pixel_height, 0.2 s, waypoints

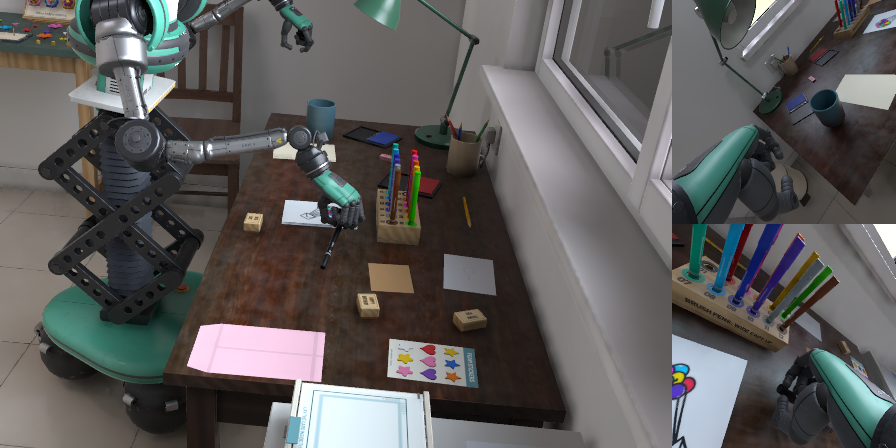R 68 754 1493, -2 100 -6, 95 0 -30, 4, tips 17 32 106, 18 58 108, 7 44 73, -10 40 64, -22 40 59. L -77 584 2340, 0 100 -1, -91 0 42, 14, tips 17 -27 107, 17 -67 108, 7 -43 74, -10 -40 66, -21 -39 60. Base. Camera 780, 3 44 90, 100 -8 0

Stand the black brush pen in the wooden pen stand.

R338215067491500503499t500500500i500499500m500500499r500500500l500500500 L295051196500500500499t500500500i500500500m500500500r500500500l500500500 B500500500
